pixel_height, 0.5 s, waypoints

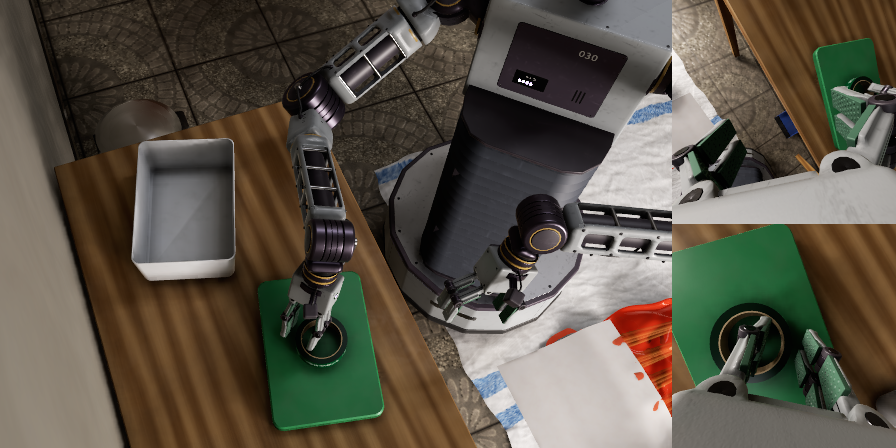R 8 1307 499, -17 92 -35, -89 1 46, 43. L 311 1209 500, -32 90 -30, -92 -37 -14, 112. Camera 1362, 5 87 49, 100 -5 0

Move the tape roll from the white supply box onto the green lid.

R304312116502500500523
